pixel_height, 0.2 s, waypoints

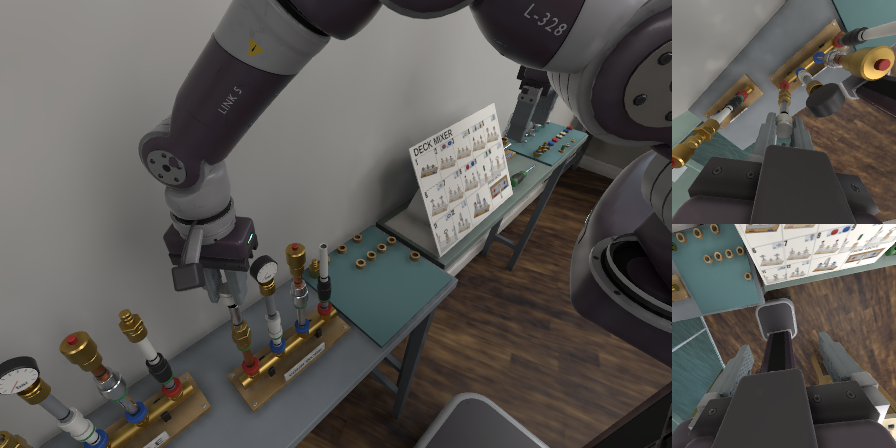R 373 294 637, 0 100 0, 72 0 69, 94. L -148 397 314, 0 100 0, 99 0 -11, 24. Base. Camera 677, 1 65 76, 100 -1 0

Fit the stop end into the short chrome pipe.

R527124383 L228295268500500500476 B500500500
